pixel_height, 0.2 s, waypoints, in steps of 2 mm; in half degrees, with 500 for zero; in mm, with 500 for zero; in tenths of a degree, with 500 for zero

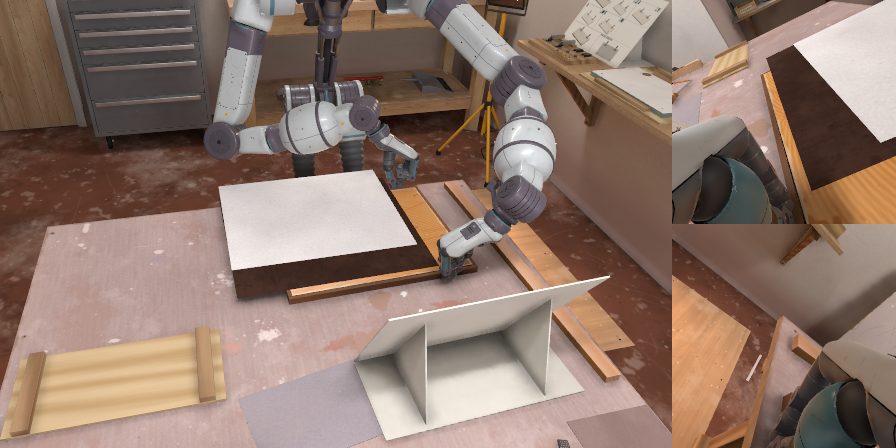R 206 897 1484, -2 98 -21, 100 2 4, 0, tips 24 45 154, 27 58 153, 9 55 84. L 295 893 1076, -4 99 12, 94 0 34, 0, tips 19 -55 152, 25 -67 156, 9 -56 78. Base. Camera 1678, 1 57 82, 100 -2 0

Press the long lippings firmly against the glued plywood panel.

R399189389497500499500t499517495i500494498m500500501 L446269389502502500501t506476490i506531486m500500500 B500500500
